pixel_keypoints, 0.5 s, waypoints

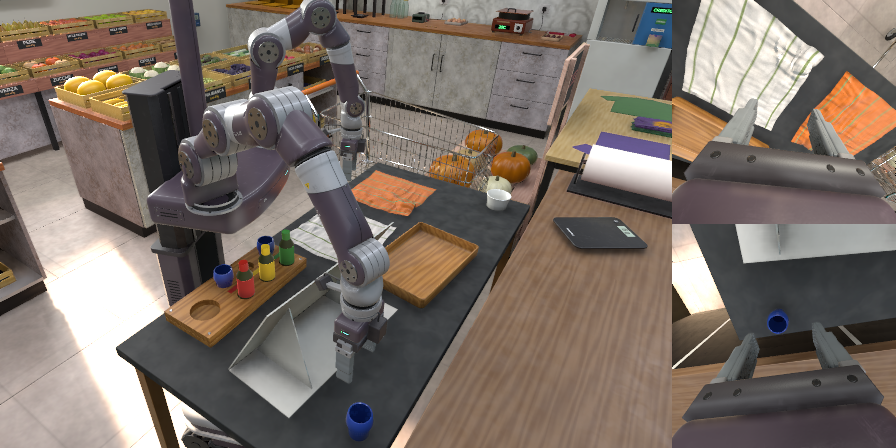R 38 249 828, -2 84 54, 54 -44 72, 76. L 44 -173 1478, -3 84 53, 22 -52 83, 71. Base. Camera 836, 2 -84 -54

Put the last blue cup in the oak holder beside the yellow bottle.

R527699526511792525536737522 L514369500515412500510429500 B500500500
